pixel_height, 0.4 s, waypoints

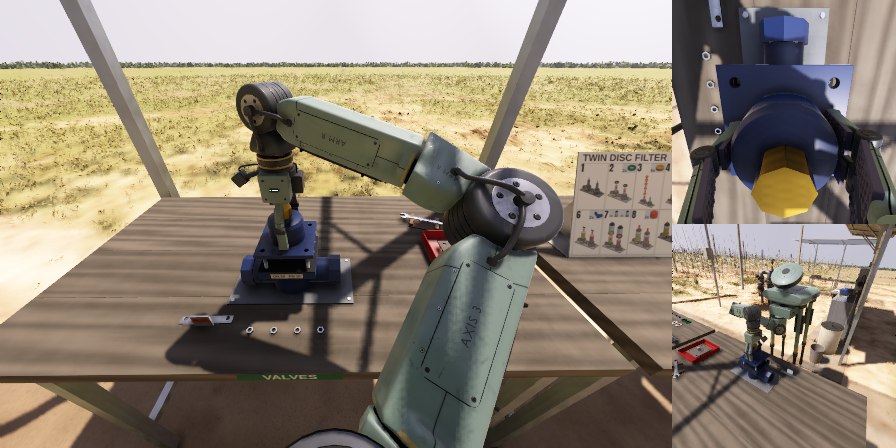R -109 301 397, 0 100 0, -1 0 100, 77. Base. Camera 465, 0 58 81, 100 0 0

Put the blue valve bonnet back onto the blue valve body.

R287234154500500500483 B500500500
